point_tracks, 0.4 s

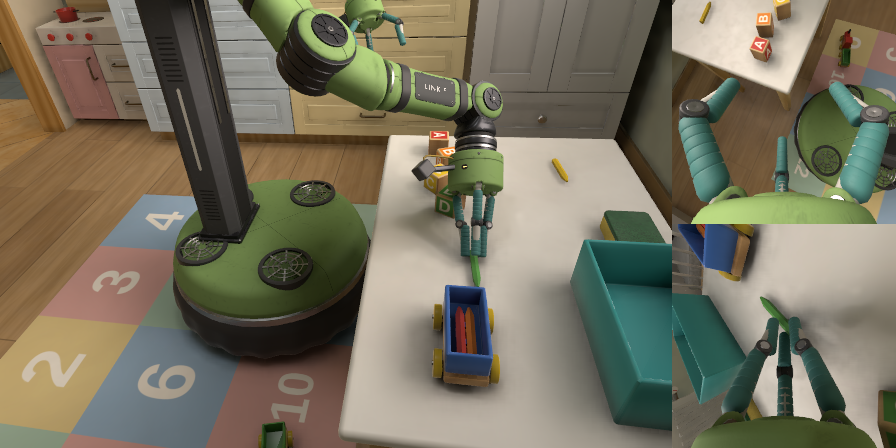R 211 38 712, -6 99 -14, -79 4 62, 15. L 97 -368 1031, 26 94 -20, -84 12 -53, 102. Camera 1016, -6 -79 -61
0: (474.3, 171.3, 0.729)
1: (484.5, 247.6, 0.701)
2: (462.5, 247.9, 0.722)
10: (363.9, 10.4, 1.054)
11: (356.5, 54.7, 0.998)
12: (399.9, 58.6, 1.063)

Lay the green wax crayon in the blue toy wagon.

0: (480.0, 130.9, 0.659)
1: (490.0, 214.5, 0.635)
2: (467.9, 215.5, 0.654)
10: (363.8, 10.3, 1.054)
11: (356.4, 54.7, 0.998)
12: (399.9, 58.5, 1.063)
